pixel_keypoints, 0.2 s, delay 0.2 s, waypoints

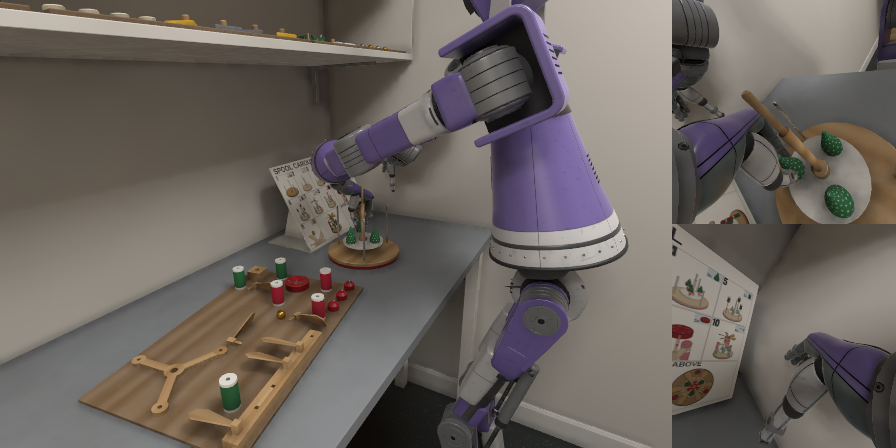R 198 -168 1455, -1 72 69, -13 -69 71, 96, tips 15 -12 123, 21 106 124, 4 106 125, -13 107 122. L 83 -9 1240, 6 94 34, -89 20 -40, 11, tips 16 -25 125, 16 -58 126, 6 -45 62, -11 -43 56. Base. Camera 501, -4 -94 -33

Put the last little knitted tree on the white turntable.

R555391500t500500500i500500500r500500500 L524439501523496503528494499t501488497i502510497m500500500r500500500 B500500500
